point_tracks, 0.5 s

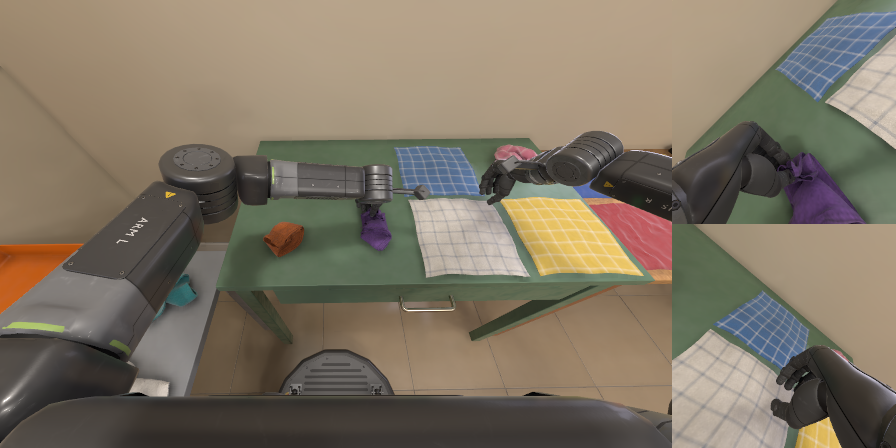R 401 -75 614, 0 60 80, -1 -80 60, 20, tips 15 29 124, 21 64 125, 4 65 125, -13 65 121, -28 67 109. L 108 -42 684, 0 60 80, -14 79 -60, 0, tips 15 -37 125, 21 -50 126, 2 -46 125, -13 -46 121, -27 -48 110. Base. Head 0 52. Camera 1414, 0 -60 -80
0: (515.7, 156.4, 0.518)
1: (490.7, 199.9, 0.602)
2: (484.6, 188.9, 0.626)
3: (0.015, 0.029, 0.124)
4: (0.021, 0.064, 0.125)
5: (0.004, 0.065, 0.125)
6: (-0.013, 0.065, 0.121)
7: (-0.028, 0.067, 0.109)
10: (377.7, 177.8, 0.589)
11: (371.6, 211.4, 0.678)
12: (371.9, 206.2, 0.690)
13: (0.015, -0.037, 0.125)
14: (0.021, -0.050, 0.126)
15: (0.002, -0.046, 0.125)
16: (-0.013, -0.046, 0.121)
17: (-0.027, -0.048, 0.110)
base: (0.000, 0.000, 0.000)
head: (-0.001, 0.907)

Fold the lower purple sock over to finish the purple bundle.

3: (0.015, 0.030, 0.124)
10: (378.3, 175.1, 0.560)
11: (371.9, 208.2, 0.656)
12: (372.4, 202.6, 0.667)
13: (0.019, -0.069, 0.111)
14: (0.019, -0.031, 0.117)
15: (0.005, -0.039, 0.121)
